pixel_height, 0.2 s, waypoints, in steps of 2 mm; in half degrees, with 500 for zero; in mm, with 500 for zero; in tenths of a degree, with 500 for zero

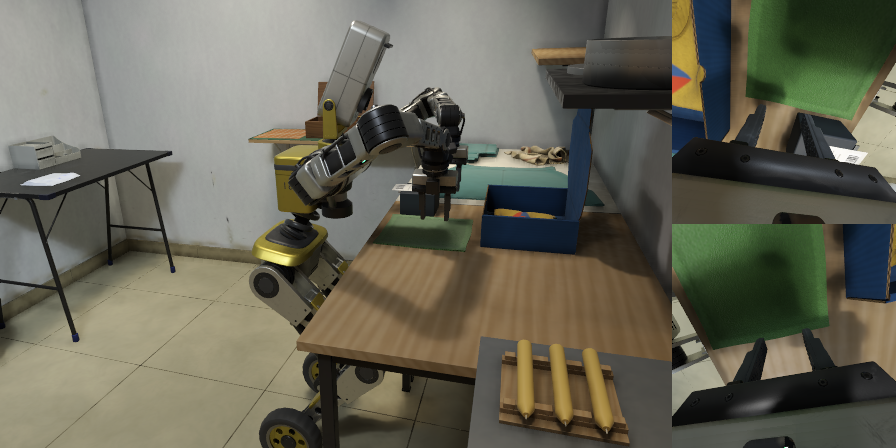R 244 456 1299, 4 99 10, 95 0 -32, 51. L 314 435 1489, 0 100 0, -95 1 32, 50. Base. Camera 1307, -1 34 94, 100 4 0

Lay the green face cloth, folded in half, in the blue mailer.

R430217421496500501500 L440190429500500500500 B500500500
